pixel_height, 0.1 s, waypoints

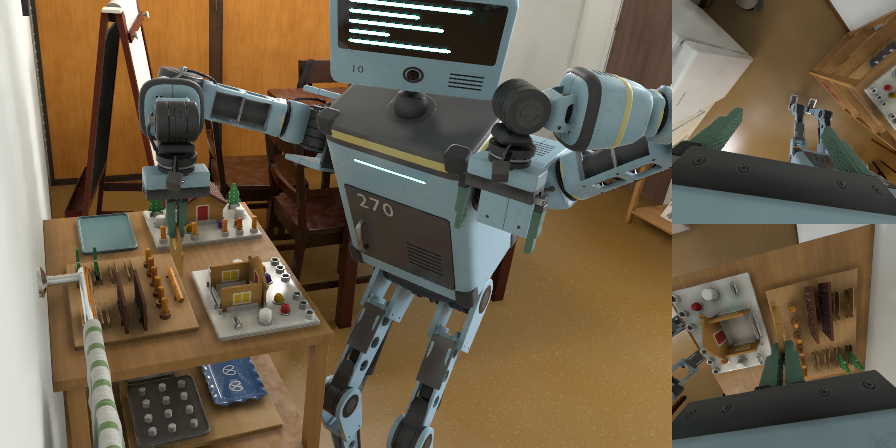R -249 562 1088, -2 100 -1, -92 -2 -40, 5. L 293 451 948, 0 100 0, -80 0 59, 110. Base. Camera 740, 4 43 90, 100 -8 0

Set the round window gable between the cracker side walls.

R210234159499500502501 L493231289 B500501500
